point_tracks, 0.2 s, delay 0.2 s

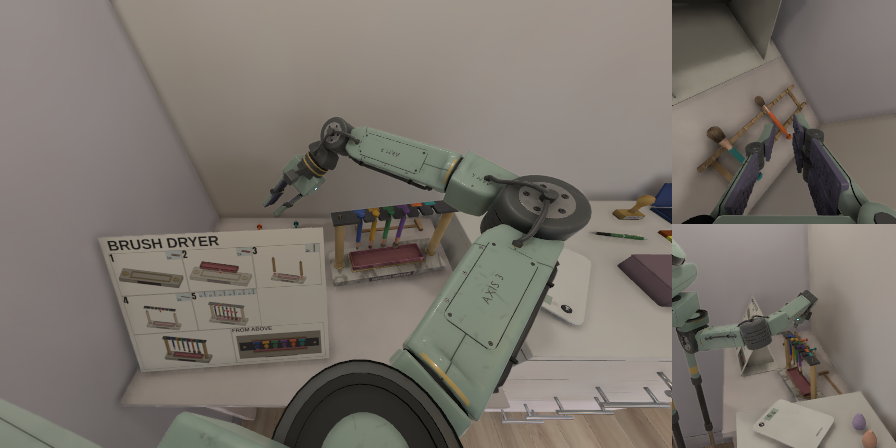R -161 -50 599, -70 56 44, -64 -77 -2, 22. Base. Camera 564, 0 -71 -71
0: (303.5, 174.6, 0.546)
1: (280.0, 210.3, 0.599)
2: (269.8, 198.1, 0.598)
base: (0.000, 0.000, 0.000)

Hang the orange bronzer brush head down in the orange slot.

0: (271.5, 190.9, 0.592)
1: (265.6, 224.6, 0.665)
2: (251.4, 219.4, 0.652)
